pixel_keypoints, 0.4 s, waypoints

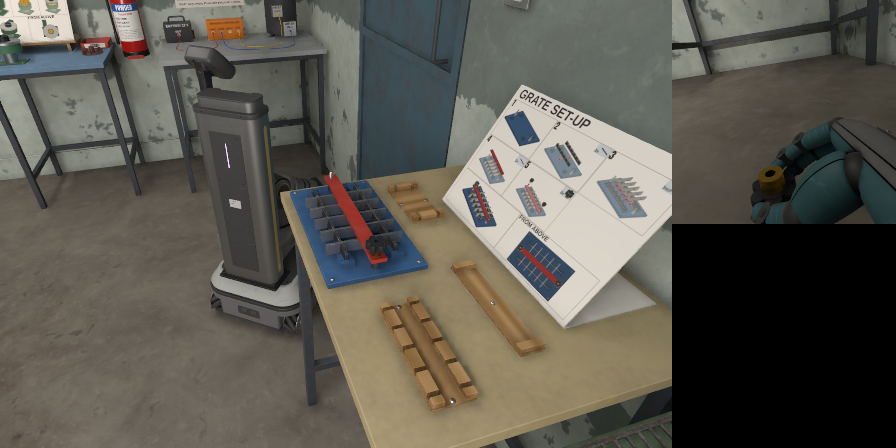R -265 7 2409, -81 41 42, 10 -61 79, 26, tips 13 18 104, 20 56 105, 5 58 106. Base. Camera 1408, -1 -82 -57

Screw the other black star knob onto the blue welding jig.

R467483495453503501454499495t500512498i499496499m500491496 B500500500
